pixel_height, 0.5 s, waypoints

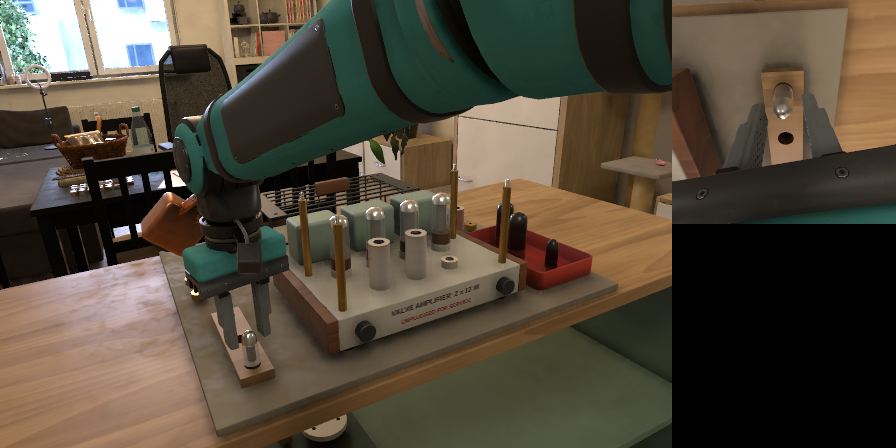R -129 322 508, 0 100 0, -81 0 -59, 33. Camera 399, -2 35 94, 100 6 0

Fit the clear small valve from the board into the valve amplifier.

R248340062500500500500
